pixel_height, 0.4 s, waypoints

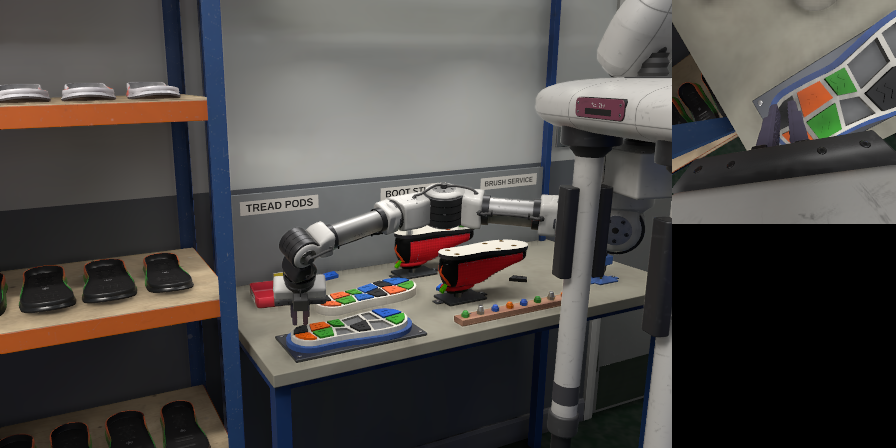R -90 537 1315, -4 88 47, 100 0 9, 13. Base. Camera 597, 0 23 97, 100 2 0

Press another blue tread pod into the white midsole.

R310297102496490502540 B500500500
